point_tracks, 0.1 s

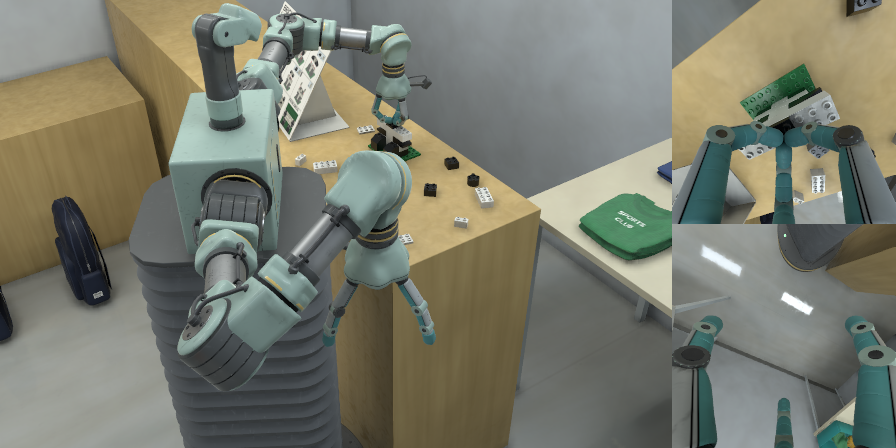R 62 136 1085, 5 80 60, 88 -32 36, 142, tips 0 -82 147, 71 41 147, -71 41 147. L 161 -282 2059, 5 80 60, 52 49 -70, 4, tips 0 10 131, 9 -5 131, -9 -5 131. Base. Camera 2048, -5 -80 -59
0: (375.6, 252.1, 1.013)
1: (328.6, 336.3, 1.056)
2: (423.3, 295.7, 1.114)
3: (0.000, -0.082, 0.147)
4: (0.071, 0.041, 0.147)
5: (-0.071, 0.041, 0.147)
10: (392.5, 82.6, 1.988)
11: (395.1, 123.6, 2.051)
12: (390.2, 120.2, 2.068)
13: (0.000, 0.010, 0.131)
14: (0.009, -0.005, 0.131)
15: (-0.009, -0.005, 0.131)
base: (0.000, 0.000, 0.000)

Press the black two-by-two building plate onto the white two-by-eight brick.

0: (376.2, 251.7, 1.013)
1: (329.0, 336.0, 1.056)
2: (423.6, 295.5, 1.114)
10: (391.7, 85.7, 1.994)
11: (394.5, 126.9, 2.056)
12: (388.8, 123.0, 2.075)
13: (0.000, 0.012, 0.133)
14: (0.009, -0.006, 0.132)
15: (-0.010, -0.006, 0.132)
